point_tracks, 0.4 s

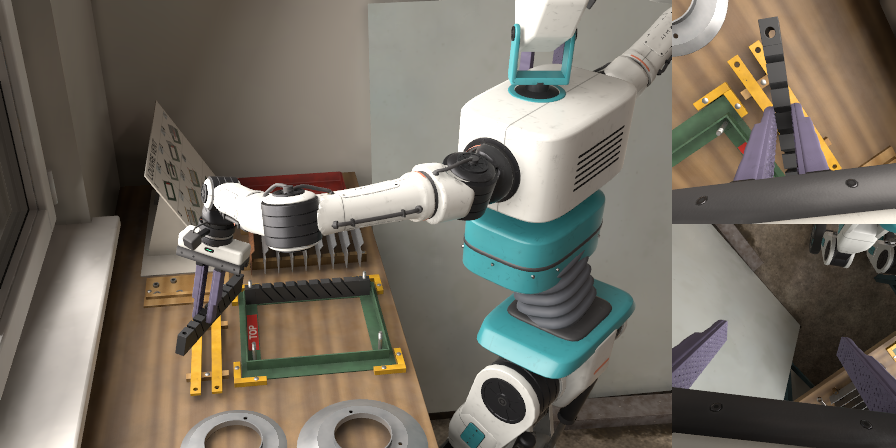R 464 -327 1924, 1 85 52, -68 39 -63, 128. L -255 173 1651, -19 88 43, -94 -29 18, 18. Base. Camera 1135, -1 -85 -52
0: (546.6, 26.9, 1.861)
1: (556.9, 69.6, 1.970)
2: (522.6, 88.0, 1.877)
10: (211.4, 258.5, 1.600)
11: (194.7, 309.0, 1.655)
12: (212.3, 315.0, 1.648)
base: (0.000, 0.000, 0.000)

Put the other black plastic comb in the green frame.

0: (546.7, 26.9, 1.861)
1: (556.9, 69.6, 1.970)
2: (522.6, 88.0, 1.877)
10: (244.9, 259.0, 1.596)
11: (238.0, 309.6, 1.658)
12: (244.6, 314.3, 1.646)
